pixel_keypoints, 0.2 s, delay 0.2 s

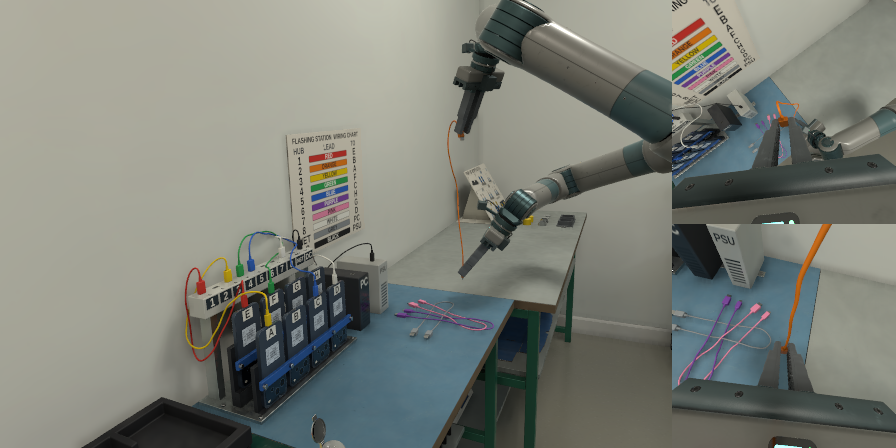R 387 142 1491, -52 76 39, 39 -19 90, 12. L 349 -263 1355, -16 82 54, 86 -15 49, 16. Base. Camera 566, -5 -98 -21

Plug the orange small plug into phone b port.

R657478508632524514634522506 L613297450598361449594362452 B500500500
